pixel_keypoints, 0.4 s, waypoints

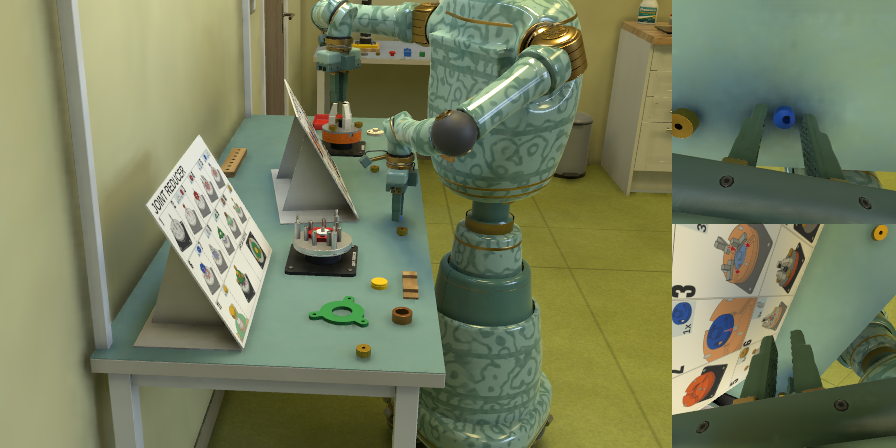R 6 -324 2023, -1 92 38, 74 -25 62, 15. L 150 -27 1937, -1 92 38, 22 -37 90, 33. Base. Camera 1538, 2 -93 -37

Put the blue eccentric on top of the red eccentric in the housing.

R502240500 L562417501562480501558492501 B500500500
